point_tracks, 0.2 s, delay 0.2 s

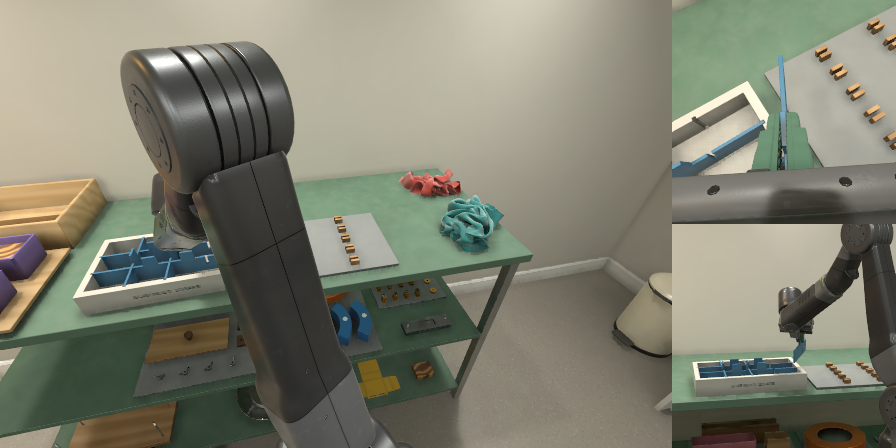R -244 -19 777, 18 15 97, 97 14 -20, 4. Base. Camera 595, 0 -82 -58
0: (208.9, 205.5, 0.661)
1: (231.9, 214.7, 0.780)
2: (240.9, 216.0, 0.775)
base: (0.000, 0.000, 0.000)

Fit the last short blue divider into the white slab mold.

0: (184.4, 209.4, 0.662)
1: (196.1, 218.4, 0.778)
2: (204.7, 217.6, 0.781)
